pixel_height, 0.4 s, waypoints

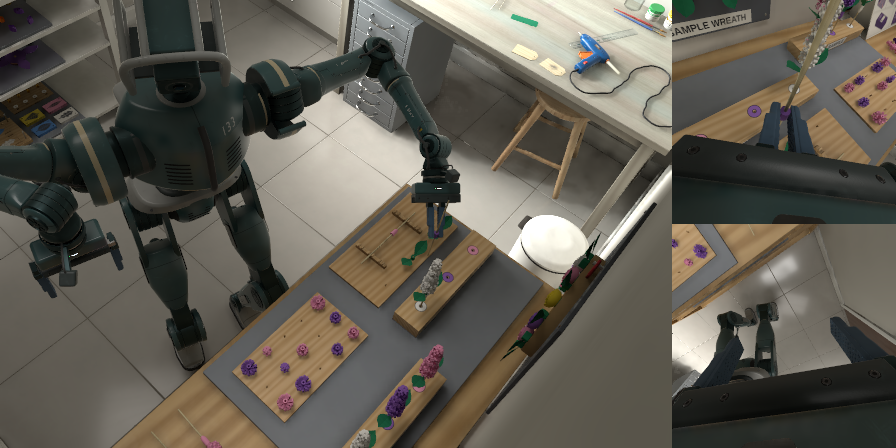R -374 984 553, 0 100 0, -86 0 -52, 110. L 341 1194 830, 5 57 -82, -100 1 -5, 11. Base. Camera 1369, 7 82 58, 100 -8 0

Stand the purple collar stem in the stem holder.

L456250171500500500498 B500500500
